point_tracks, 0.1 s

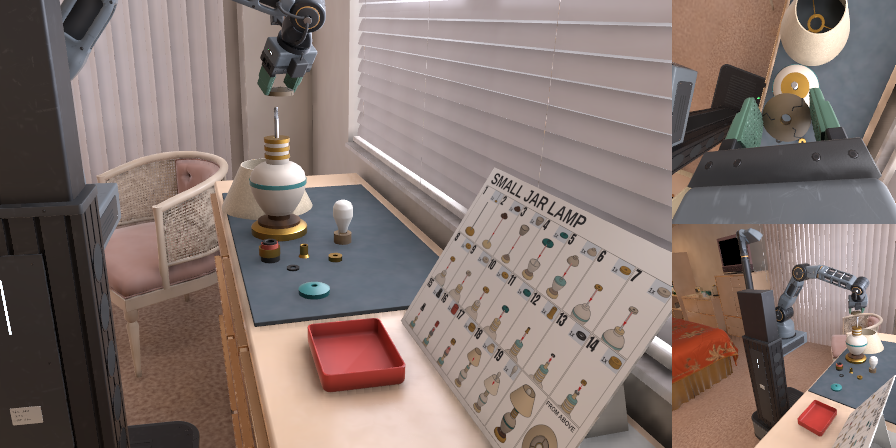R -124 -298 1284, -37 61 70, 78 -21 59, 56. Base. Camera 498, 0 -94 -33
0: (294.9, 36.3, 1.200)
1: (261.5, 84.3, 1.261)
2: (291.4, 81.9, 1.306)
base: (0.000, 0.000, 0.000)

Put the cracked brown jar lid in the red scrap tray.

0: (307.6, 38.6, 1.158)
1: (270.3, 88.4, 1.208)
2: (294.5, 85.7, 1.258)
